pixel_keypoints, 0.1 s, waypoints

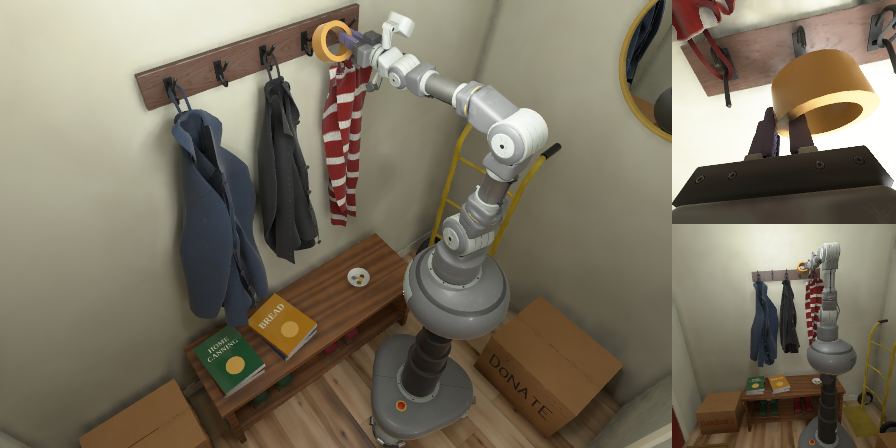R 29 -518 1234, -65 -60 46, -76 49 -44, 17. Camera 1839, 2 -65 -76

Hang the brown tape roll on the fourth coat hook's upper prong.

R533240511506209504501213511
